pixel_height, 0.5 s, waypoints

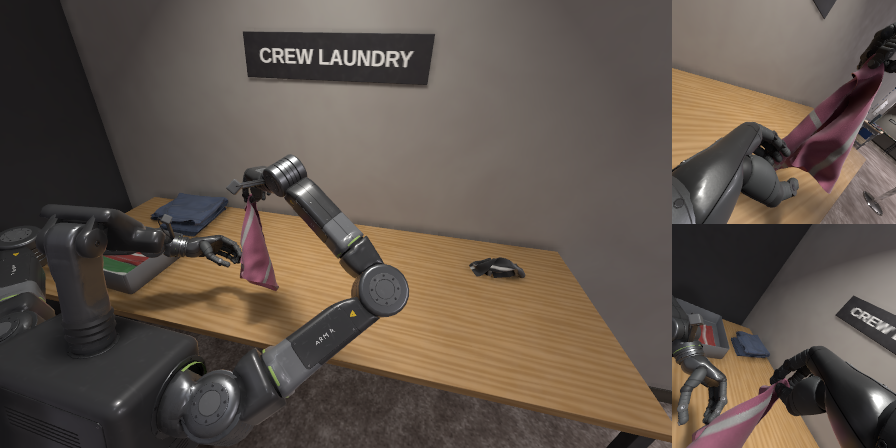R -215 361 750, -25 89 38, -49 -45 74, 0, tips 19 50 120, 31 56 126, 4 50 123, -12 48 122, -28 50 110. L -297 550 736, 82 35 -46, -49 0 -87, 32, tips 15 -23 124, 21 -71 126, 4 -70 125, -13 -71 122, -28 -73 109. Base. Camera 733, 1 50 87, 100 -2 0

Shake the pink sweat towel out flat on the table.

R253199372t500521488i488480491m501495497r500500500l500501500 L239261179500500500501t500500500i500500500m500500500r500499500l501500500 B500500500
